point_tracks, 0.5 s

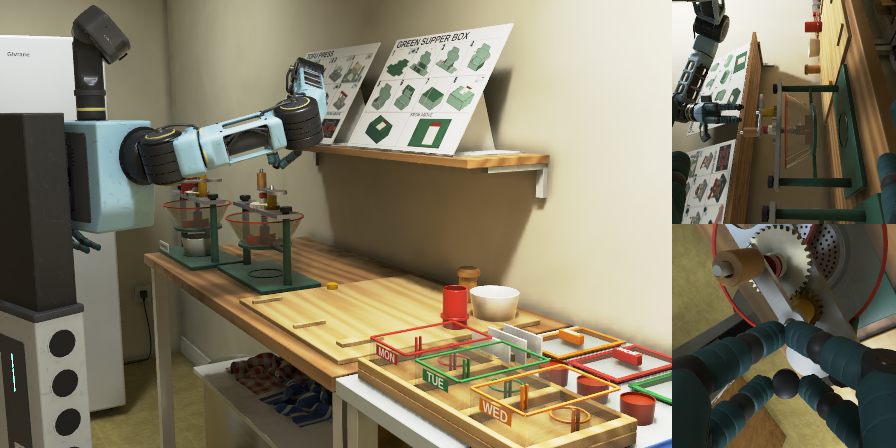R -141 -157 1814, -33 93 19, 94 34 -4, 0, tips 18 -6 131, 19 7 130, -19 16 132, -19 -14 131. L -633 -2 1876, 88 3 -48, 5 98 17, 112, tips 19 66 131, 19 -66 131, -19 -66 131, -19 66 131. Base. Camera 448, -1 -99 -16
0: (293.1, 113.0, 1.791)
1: (274.0, 158.0, 1.815)
2: (281.6, 160.8, 1.814)
3: (0.018, -0.006, 0.131)
4: (0.019, 0.007, 0.130)
5: (-0.019, 0.016, 0.132)
6: (-0.019, -0.014, 0.131)
10: (54.4, 220.6, 1.933)
11: (89.9, 247.4, 1.887)
12: (84.3, 196.6, 1.865)
13: (0.019, 0.066, 0.131)
14: (0.019, -0.066, 0.131)
15: (-0.019, -0.066, 0.131)
16: (-0.019, 0.066, 0.131)
base: (0.000, 0.000, 0.000)

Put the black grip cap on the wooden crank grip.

0: (283.4, 108.8, 1.814)
1: (262.3, 152.3, 1.836)
2: (268.6, 153.9, 1.849)
3: (0.018, -0.004, 0.130)
4: (0.019, 0.004, 0.130)
5: (-0.019, 0.009, 0.130)
6: (-0.019, -0.007, 0.129)
10: (54.4, 220.5, 1.933)
11: (89.9, 247.4, 1.887)
12: (84.3, 196.6, 1.865)
